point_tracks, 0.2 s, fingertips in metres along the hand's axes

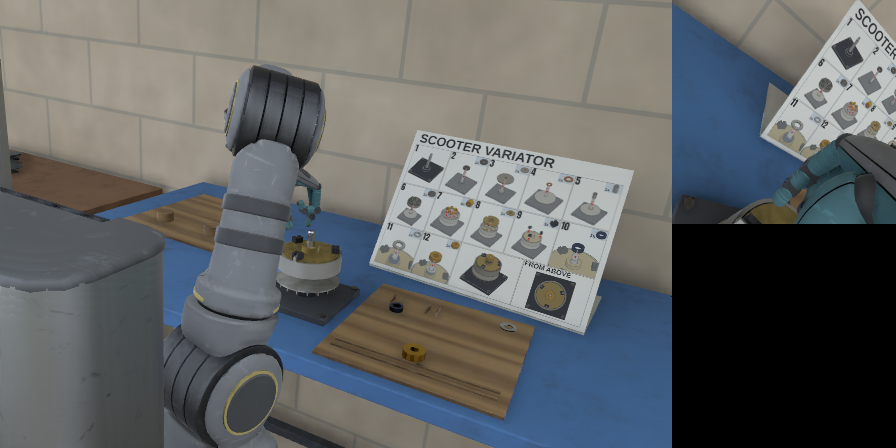R -65 -4 1001, -9 93 36, 83 -14 55, 13, tips 13 21 104, 13 58 105, 5 36 62. Base. Camera 456, 9 -94 -32
0: (302.3, 154.0, 0.958)
1: (289.5, 222.2, 0.991)
2: (306.0, 219.6, 1.010)
3 thumb: (0.013, 0.021, 0.104)
4 index: (0.013, 0.058, 0.105)
5 middle: (0.005, 0.036, 0.062)
base: (0.000, 0.000, 0.000)

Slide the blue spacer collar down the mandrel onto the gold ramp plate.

0: (302.3, 154.0, 0.958)
1: (285.9, 222.8, 0.988)
2: (309.5, 219.2, 1.014)
3 thumb: (0.012, 0.008, 0.106)
4 index: (0.012, 0.073, 0.107)
